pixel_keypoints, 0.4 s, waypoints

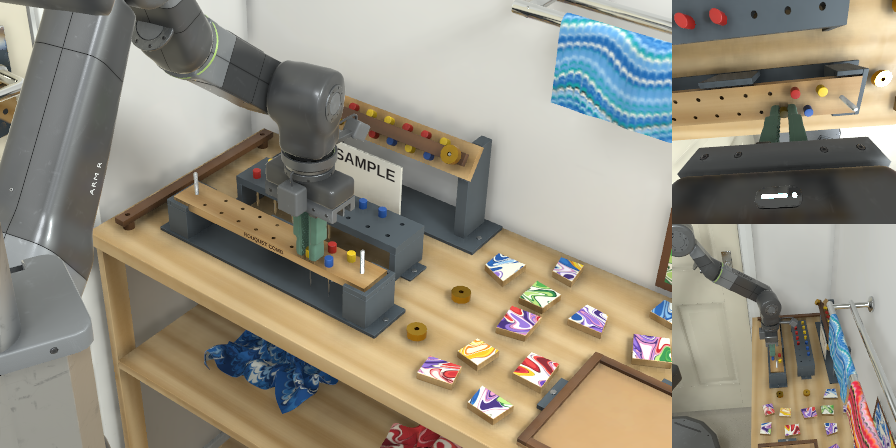R -34 31 1472, -1 82 57, 78 36 -51, 11. Camera 944, 1 -82 -57

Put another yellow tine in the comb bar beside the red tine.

R473419500461525503486544497
